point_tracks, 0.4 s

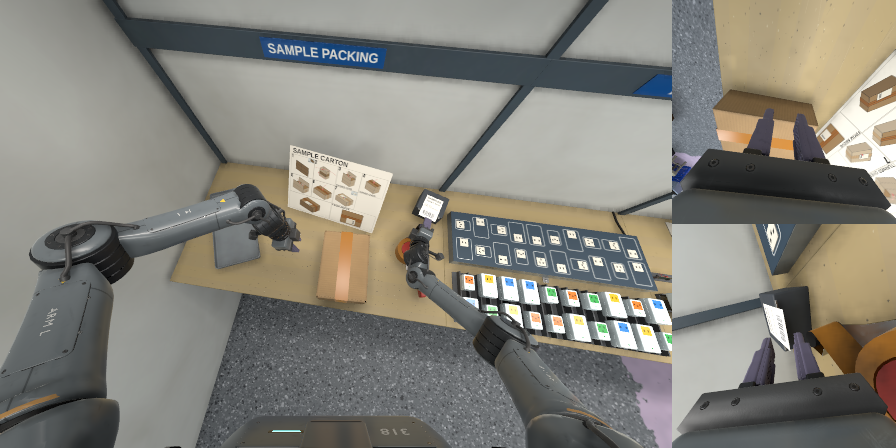R 375 0 940, 44 -57 70, -20 69 69, 29. L -143 72 792, 20 40 90, 10 -92 38, 30. Base. Head 0 67. Camera 1765, 0 -39 -92
0: (419.5, 240.8, 0.856)
1: (427.3, 218.8, 0.923)
2: (421.7, 226.9, 0.957)
10: (280.3, 230.9, 0.684)
11: (295.7, 236.7, 0.801)
12: (293.4, 250.1, 0.782)
base: (0.000, 0.000, 0.000)
head: (0.001, 1.170)

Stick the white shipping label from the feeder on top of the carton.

0: (419.7, 239.7, 0.862)
1: (427.3, 217.9, 0.928)
2: (421.8, 226.0, 0.962)
10: (280.3, 230.9, 0.684)
11: (295.7, 236.7, 0.801)
12: (293.3, 250.1, 0.782)
